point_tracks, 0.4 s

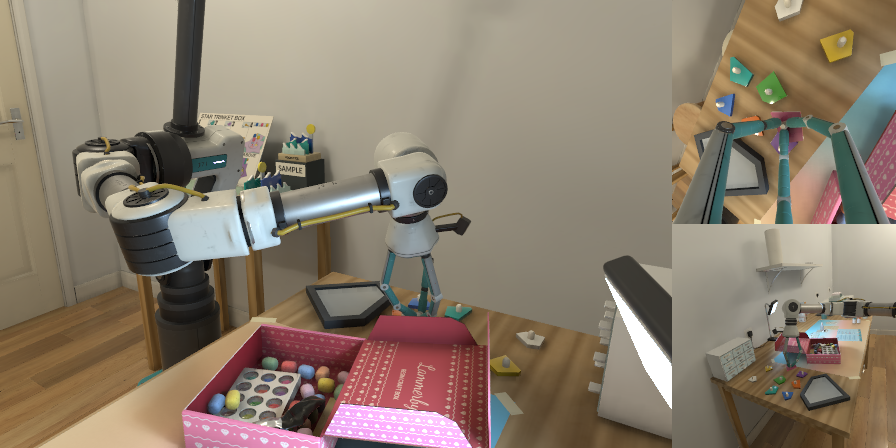R 147 157 860, 16 85 51, -51 51 -70, 9, tips 0 -11 199, 9 5 199, -9 5 199. Camera 462, -1 -96 -29
0: (412.7, 256.5, 0.799)
1: (421.2, 306.5, 0.870)
2: (415.0, 316.8, 0.850)
3: (0.000, -0.011, 0.199)
4: (0.009, 0.005, 0.199)
5: (-0.009, 0.005, 0.199)

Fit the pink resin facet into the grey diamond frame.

0: (376.4, 233.5, 0.909)
1: (397.3, 286.7, 0.949)
2: (387.8, 290.3, 0.947)
3: (0.000, -0.006, 0.197)
4: (0.004, 0.002, 0.197)
5: (-0.003, 0.002, 0.197)
